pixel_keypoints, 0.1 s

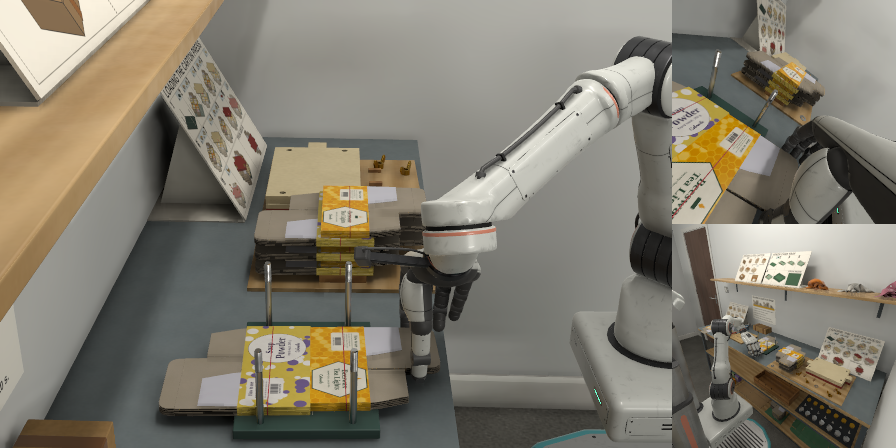R 116 174 1343, -4 90 44, 0 -44 90, 103, tips 21 6 177, 30 130 178, 5 130 178, -18 125 172, -39 127 155. Base. Camera 759, 1 -91 -42

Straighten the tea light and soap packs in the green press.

R588569500584708505578647495t501514500i499490500m500496499r500500500l500501500 B500500500
